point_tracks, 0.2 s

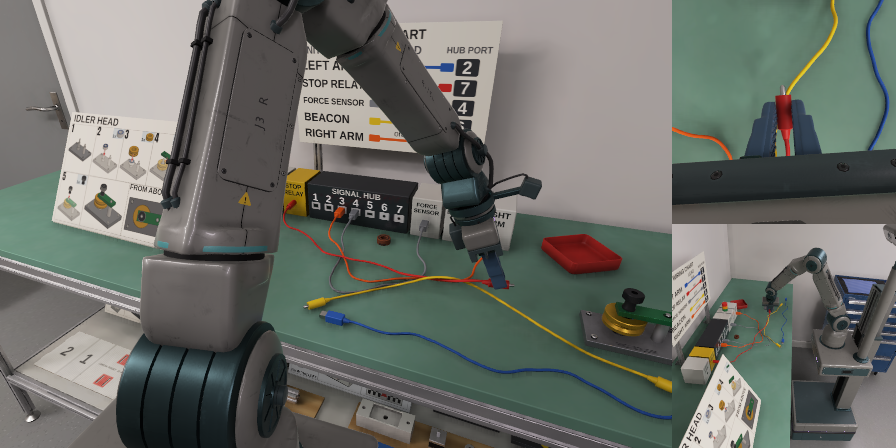R 270 89 654, 43 84 33, -24 46 -85, 14. Base. Camera 468, -2 -89 -46
0: (474.5, 215.1, 0.615)
1: (495.7, 270.5, 0.669)
2: (497.9, 282.1, 0.640)
base: (0.000, 0.000, 0.000)

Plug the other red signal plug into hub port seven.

0: (458.4, 192.7, 0.602)
1: (479.8, 250.4, 0.658)
2: (482.8, 257.1, 0.640)
